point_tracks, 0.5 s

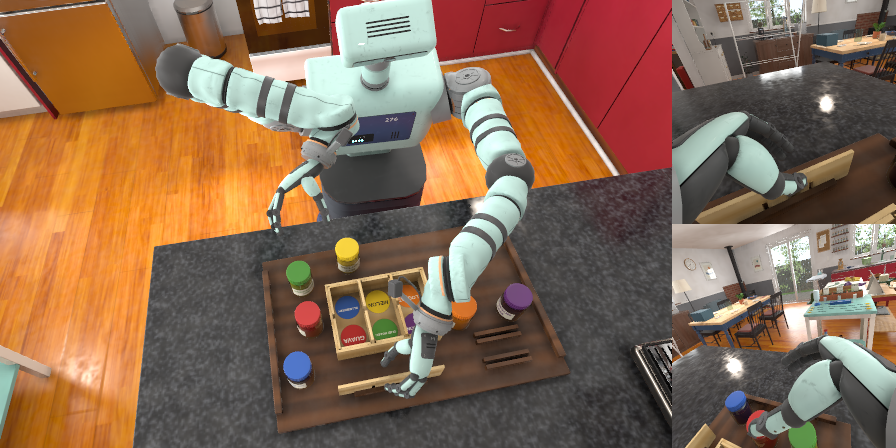R -58 1 740, 21 98 -1, -98 20 -7, 70, tips 13 -2 105, 18 80 105, 4 80 105. L 92 261 737, -57 54 62, -18 -82 55, 27, tips 13 -19 104, 18 -59 105, 3 -59 105. Base. Camera 856, -5 -55 -83
0: (287.6, 156.6, 0.742)
1: (326.7, 218.4, 0.743)
2: (276.2, 228.9, 0.737)
3: (0.013, -0.002, 0.105)
4: (0.018, 0.080, 0.105)
5: (0.004, 0.080, 0.105)
10: (437.4, 348.3, 0.663)
11: (384.8, 359.7, 0.750)
12: (391.5, 387.1, 0.724)
13: (0.013, -0.019, 0.104)
14: (0.018, -0.059, 0.105)
15: (0.003, -0.059, 0.105)
base: (0.000, 0.000, 0.000)

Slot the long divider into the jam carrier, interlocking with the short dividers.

0: (287.5, 156.6, 0.742)
1: (326.7, 218.5, 0.743)
2: (276.0, 228.9, 0.737)
4: (0.017, 0.080, 0.105)
5: (0.003, 0.081, 0.105)
10: (435.2, 351.7, 0.682)
11: (384.6, 364.7, 0.767)
12: (390.0, 386.7, 0.745)
13: (0.013, -0.023, 0.104)
14: (0.018, -0.054, 0.105)
15: (0.003, -0.055, 0.105)
